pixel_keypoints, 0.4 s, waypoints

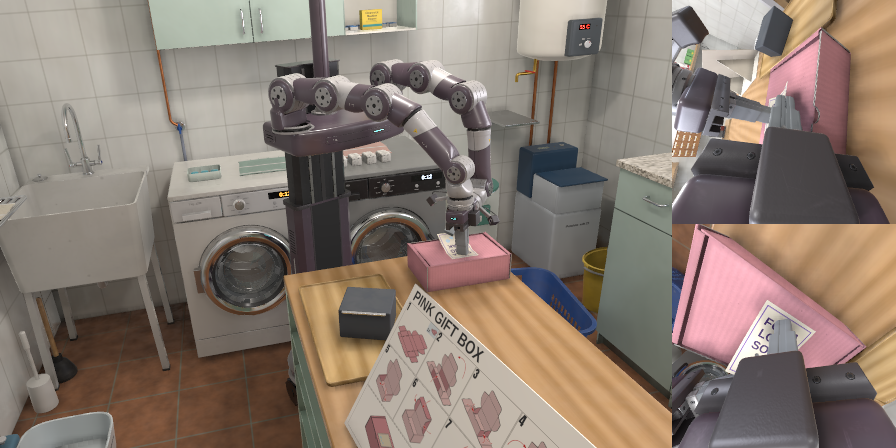R 341 70 1461, 12 93 35, -54 35 -76, 0. L 322 23 1535, -54 61 -57, -3 67 74, 0. Base. Camera 746, -6 -92 -39

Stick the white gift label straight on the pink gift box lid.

R623477502626537502623541502 L629473500611517504613504496 B500500500
